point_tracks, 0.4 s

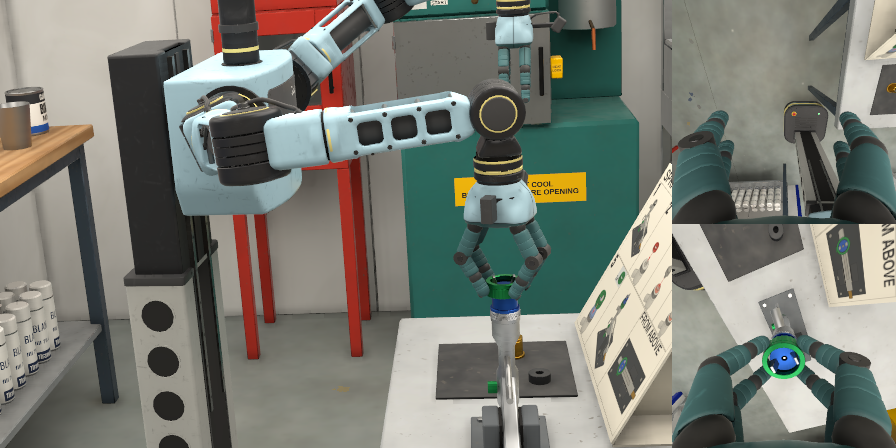R 210 74 1402, 9 96 27, 90 5 -44, 27, tips 18 -22 131, 19 21 130, -19 20 130, -19 -21 130. L 324 -243 2021, 7 96 28, -17 29 -94, 112, tips 19 66 131, 19 -66 131, -19 -66 131, -19 66 131. Base. Camera 693, -7 -96 -28
0: (498.3, 189.2, 1.370)
1: (484.9, 280.7, 1.412)
2: (520.9, 283.2, 1.392)
3: (0.018, -0.022, 0.131)
4: (0.019, 0.021, 0.130)
5: (-0.019, 0.020, 0.130)
6: (-0.019, -0.021, 0.130)
10: (512.7, 21.3, 1.988)
11: (513.8, 94.8, 1.959)
12: (515.5, 82.2, 2.083)
13: (0.019, 0.066, 0.131)
14: (0.019, -0.066, 0.131)
15: (-0.019, -0.066, 0.131)
16: (-0.019, 0.066, 0.131)
base: (0.000, 0.000, 0.000)

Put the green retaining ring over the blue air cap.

0: (499.4, 192.1, 1.370)
1: (491.6, 283.9, 1.409)
2: (516.2, 285.6, 1.395)
3: (0.018, -0.013, 0.128)
4: (0.020, 0.006, 0.125)
5: (-0.018, 0.006, 0.125)
6: (-0.018, -0.007, 0.125)
10: (512.8, 21.4, 1.988)
11: (513.9, 94.8, 1.959)
12: (515.6, 82.3, 2.083)
